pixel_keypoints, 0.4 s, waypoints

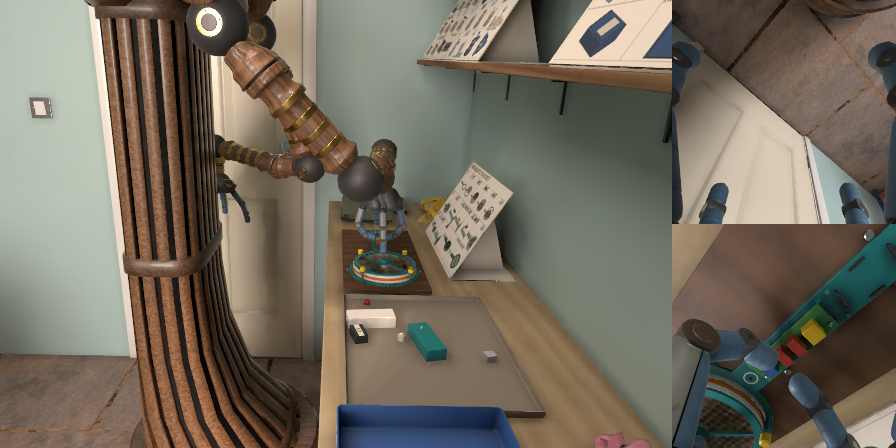R 141 51 1651, -2 96 29, 100 2 -1, 23, tips 0 -21 162, 144 0 159, 0 21 163, -145 0 159. L -454 -23 1991, -2 95 31, -1 31 -95, 195, tips 0 110 179, 110 0 179, 0 -110 179, -110 0 179. Base. Camera 611, 2 -95 -31

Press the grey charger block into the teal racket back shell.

R554465451544521452560521452t500498500i501500499m500502500r498500498 L381445500376503500389478500 B500500500
